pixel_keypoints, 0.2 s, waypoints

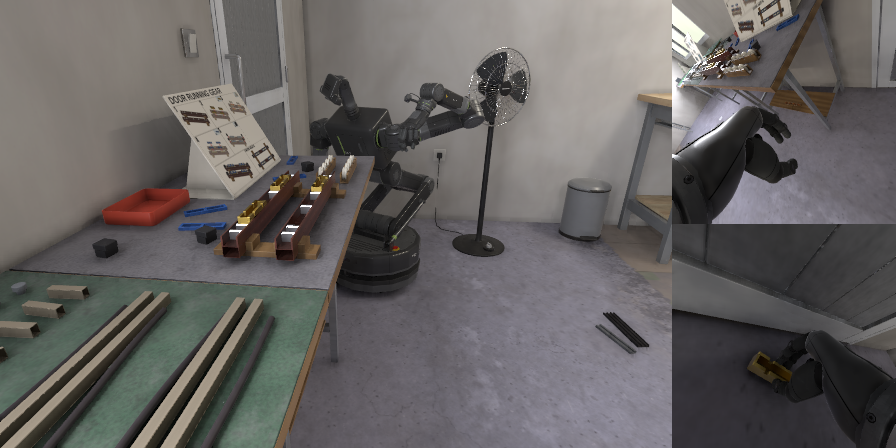R -225 246 2453, 3 92 39, -75 -24 62, 20, tips 15 29 125, 24 64 126, 6 64 126, -10 40 64, -22 39 58. L 280 -297 1572, 3 92 39, 76 -27 59, 33, tips 15 -23 124, 24 -71 125, 6 -71 125, -10 -40 66, -22 -39 60. Base. Camera 1196, -3 -92 -38

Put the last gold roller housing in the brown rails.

R461533500463560502461559498t502524491i498488496m499488495r500500497l501500498 L573336500577382502566386498t500501500i500500500m500499500r500500500l500500500
